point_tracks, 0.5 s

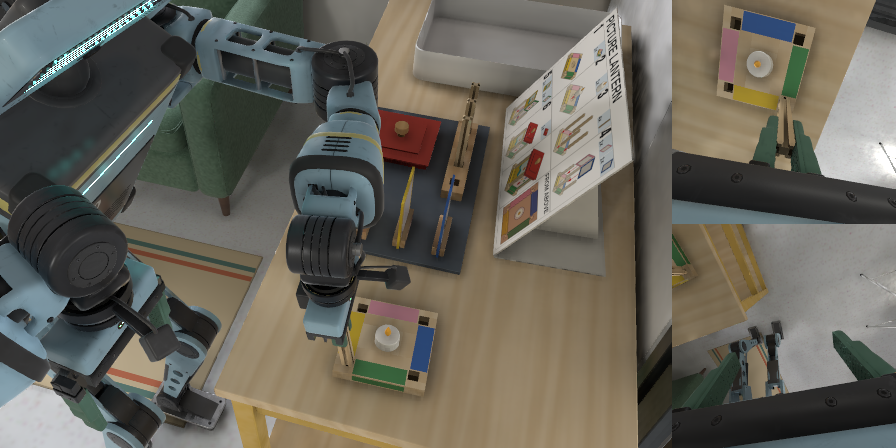R -216 151 684, 0 66 75, -39 69 -61, 110. L 8 150 918, 11 60 79, -23 79 -57, 15. Base. Camera 904, 0 -66 -75
0: (97.3, 302.2, 0.594)
1: (162.5, 319.3, 0.724)
2: (90.0, 422.4, 0.644)
10: (330.3, 285.3, 0.823)
11: (337.6, 341.6, 0.908)
12: (343.4, 319.3, 0.928)
base: (0.000, 0.000, 0.000)

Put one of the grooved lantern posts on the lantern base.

0: (97.5, 302.0, 0.594)
1: (162.7, 319.1, 0.723)
2: (90.1, 422.2, 0.644)
10: (349.8, 279.6, 0.841)
11: (347.0, 335.7, 0.924)
12: (350.1, 323.8, 0.937)
